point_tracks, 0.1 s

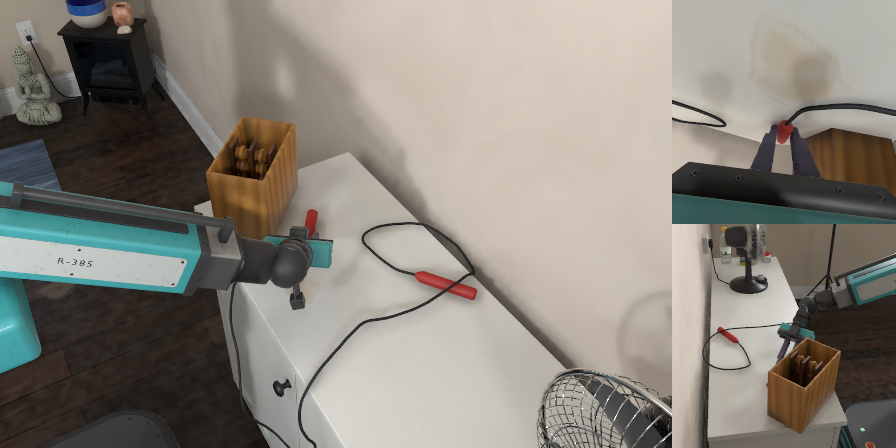R -61 30 1272, 8 -15 99, -99 -8 7, 24. Camera 921, 1 -72 -69
0: (298.5, 248.0, 1.154)
1: (316.7, 238.1, 1.271)
2: (296.4, 236.4, 1.274)

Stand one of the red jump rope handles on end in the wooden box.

0: (299.0, 247.3, 1.152)
1: (313.8, 237.2, 1.270)
2: (300.1, 236.0, 1.272)
